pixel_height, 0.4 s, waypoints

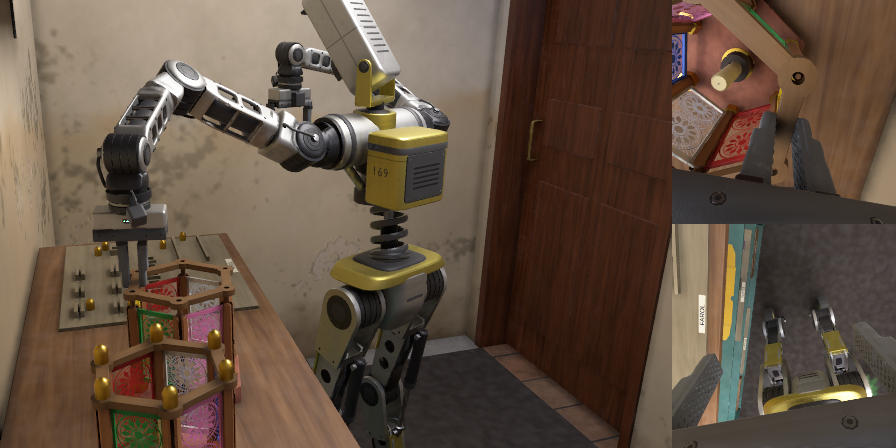R -117 302 1768, 0 100 0, 72 0 69, 110. L -317 418 999, 0 100 0, -98 0 -19, 15. Base. Camera 633, 1 30 95, 100 -3 0

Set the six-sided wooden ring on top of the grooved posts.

R288132331 L134288197500500500485 B500500500
